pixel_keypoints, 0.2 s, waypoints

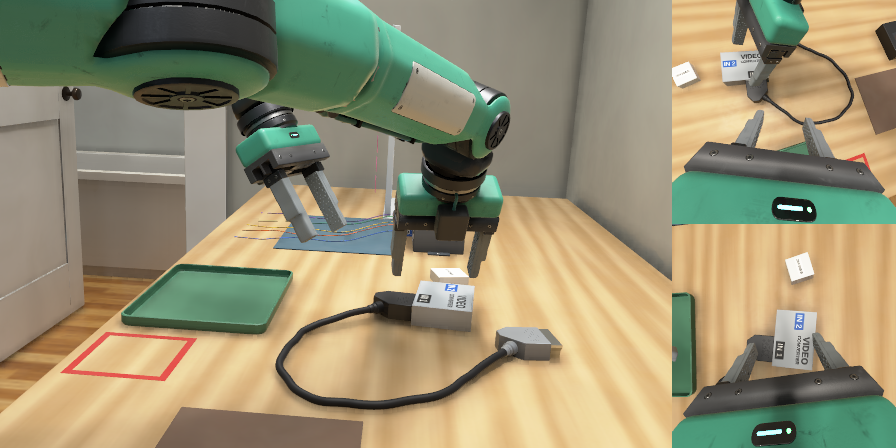R 120 49 812, -4 76 65, 100 3 3, 82. L -18 1 786, 46 88 -9, -50 17 -85, 58. Camera 297, 3 -97 -23

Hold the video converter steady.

R606454502557563515641572495 L434371509478506522499485527
